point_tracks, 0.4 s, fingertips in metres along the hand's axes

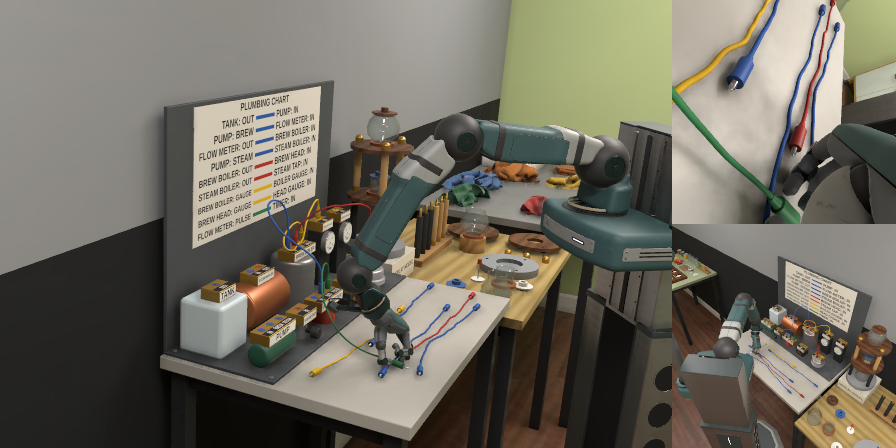R 132 312 1765, 10 99 -7, 72 -3 69, 12, tips 18 28 106, 17 66 108, 6 43 74. Base. Camera 777, 6 -96 -27
0: (389.3, 310.6, 1.773)
1: (390.3, 366.6, 1.754)
2: (400.2, 364.4, 1.776)
3 thumb: (0.018, 0.028, 0.106)
4 index: (0.017, 0.066, 0.108)
5 middle: (0.006, 0.043, 0.074)
base: (0.000, 0.000, 0.000)

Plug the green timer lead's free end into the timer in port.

0: (389.8, 312.0, 1.771)
1: (390.8, 368.1, 1.752)
2: (400.7, 365.8, 1.774)
3 thumb: (0.018, 0.027, 0.107)
